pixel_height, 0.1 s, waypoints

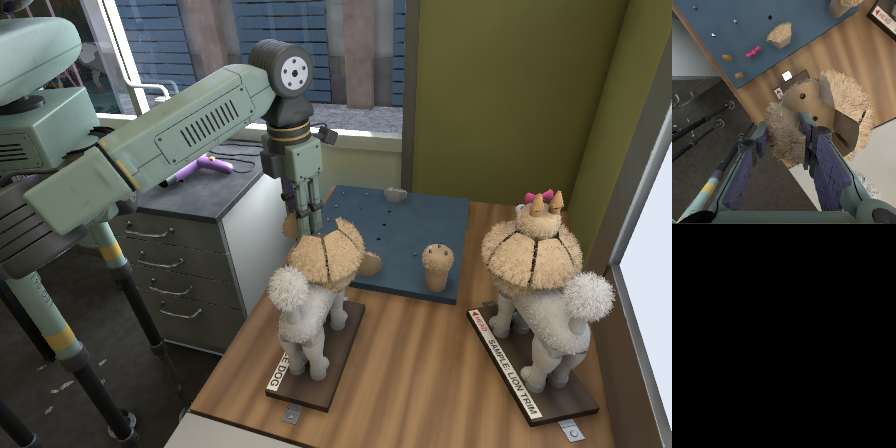R -85 398 587, 0 100 0, 66 0 -76, 35. Base. Camera 631, -4 57 82, 100 7 0

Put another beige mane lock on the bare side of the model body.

R300219230500500500496 B501500500
